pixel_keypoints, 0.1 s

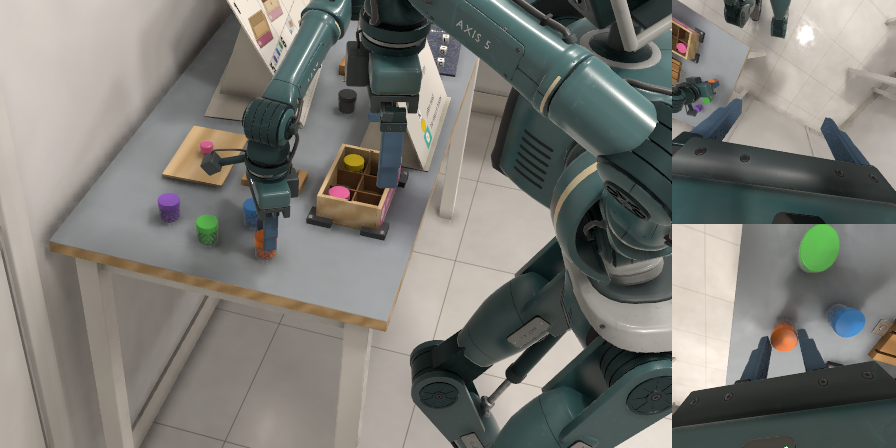R -109 15 1501, -6 77 64, -25 -63 74, 38. L 50 -87 1020, -5 77 64, 5 64 -76, 110. Base. Camera 1024, 5 -77 -64

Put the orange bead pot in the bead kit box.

R432421500434529501427496499 B500500500
